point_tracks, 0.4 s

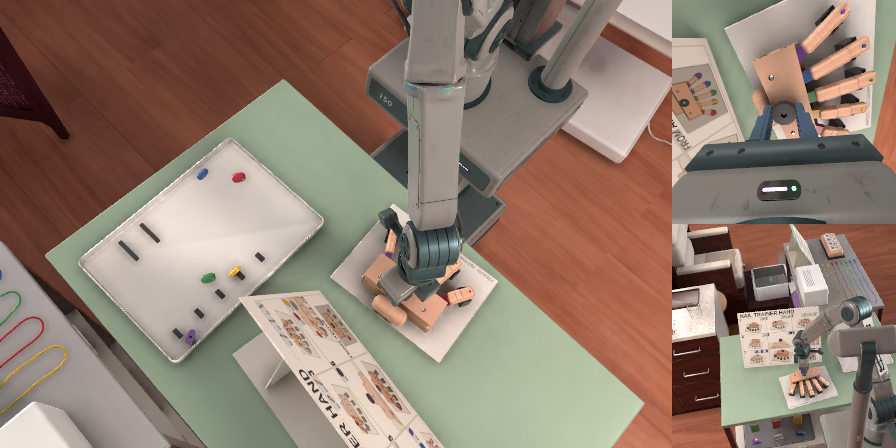R 118 116 1035, -7 40 91, 80 -53 29, 32. Base. Camera 1904, 7 -40 -91
0: (415.7, 266.5, 0.925)
1: (391.3, 297.8, 1.028)
2: (413.8, 281.2, 1.043)
base: (0.000, 0.000, 0.000)

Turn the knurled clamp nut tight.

0: (415.3, 267.3, 0.924)
1: (386.9, 301.1, 1.023)
2: (416.5, 280.4, 1.043)
